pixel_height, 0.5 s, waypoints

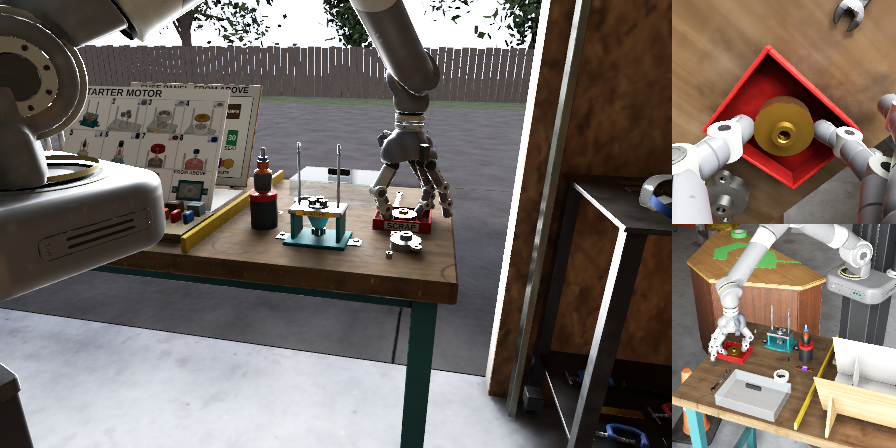R 149 299 921, 0 100 0, 90 0 44, 56, tips 0 -41 176, 30 94 176, 0 38 178, -30 95 176. Base. Camera 329, 0 34 94, 100 -1 0

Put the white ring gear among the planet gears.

R403210030500500500512t500494500i500528484m500506500r500527483 B500500500
